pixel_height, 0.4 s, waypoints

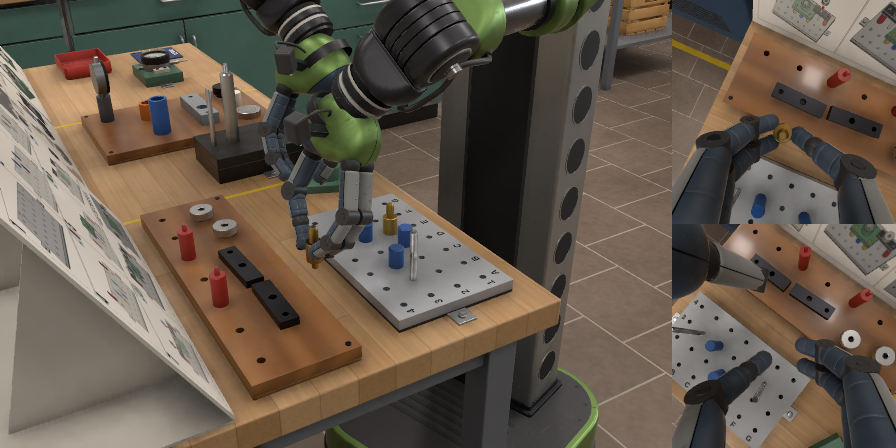R -49 352 777, -14 91 -39, -95 0 32, 23, tips 0 -21 146, 12 19 147, -12 20 147. L -33 379 656, -26 92 -28, -73 0 68, 10, tips 0 15 145, 12 -13 147, -12 -12 147. Base. Camera 468, -2 48 88, 100 3 0

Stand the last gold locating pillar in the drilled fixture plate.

R189202088493469501499t500501500i500500500m500500500 L404199096495439501490t500496499i500503499m500503499 B500500500
